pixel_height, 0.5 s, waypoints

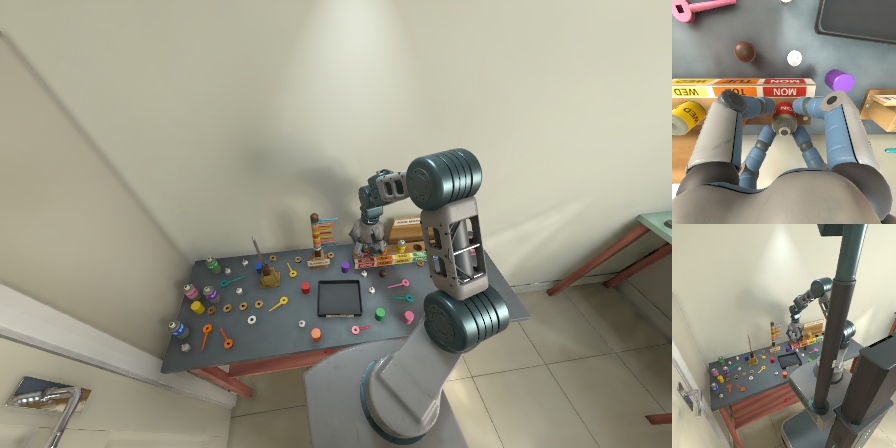R 111 718 539, 0 100 0, -79 0 61, 41, tips 0 -30 157, 29 0 157, 0 30 157, -29 0 157. Base. Camera 787, 0 73 68, 100 0 0

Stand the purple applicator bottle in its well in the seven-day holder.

R365244090500499500502t500500500i502500500m500501500r498500500 B500500500
